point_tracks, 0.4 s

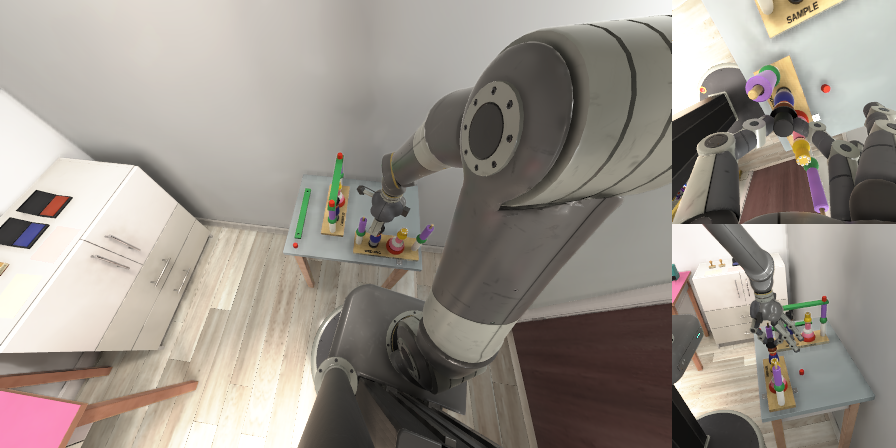R 154 2 783, 0 48 88, 56 -73 40, 21, tips 0 -24 175, 30 109 169, 0 20 177, -30 106 171. Camera 871, 0 -48 -88
0: (386.1, 204.7, 0.678)
1: (376.4, 228.0, 0.775)
2: (381.9, 219.4, 0.791)
3: (0.000, -0.024, 0.175)
4: (0.030, 0.109, 0.169)
5: (0.000, 0.020, 0.177)
6: (-0.030, 0.106, 0.171)

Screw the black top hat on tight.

0: (386.0, 204.6, 0.677)
1: (373.4, 226.0, 0.777)
2: (384.8, 221.2, 0.787)
3: (0.000, -0.027, 0.175)
4: (0.030, 0.114, 0.166)
5: (0.000, 0.023, 0.177)
6: (-0.030, 0.111, 0.168)
